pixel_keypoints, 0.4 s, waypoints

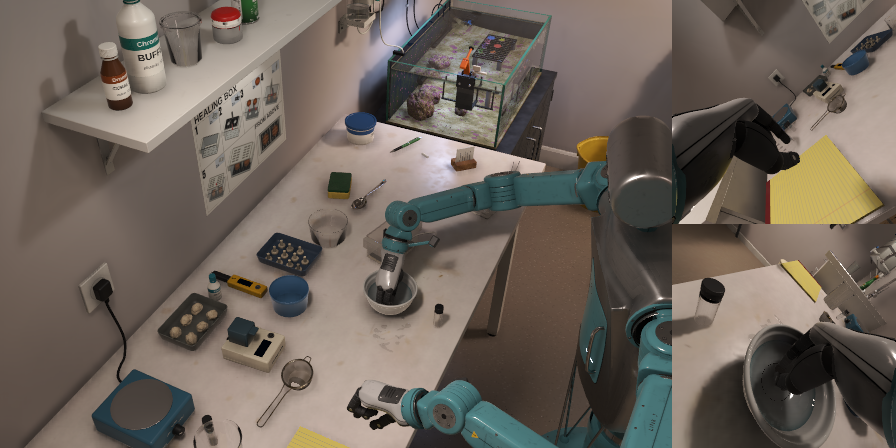R 130 195 1759, 1 78 63, -44 57 -70, 1, tips 15 35 124, 16 59 126, 7 43 74. L 55 351 1294, -27 64 72, 84 52 -15, 9, tips 15 -30 124, 15 -64 125, 7 -44 74. Base. Camera 1288, -2 -77 -63

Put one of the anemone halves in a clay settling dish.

R553565502553614501551621504t501506498i501492497m500500497 L550740500535792500523782500t500500500i500500500m500500500 B500500500
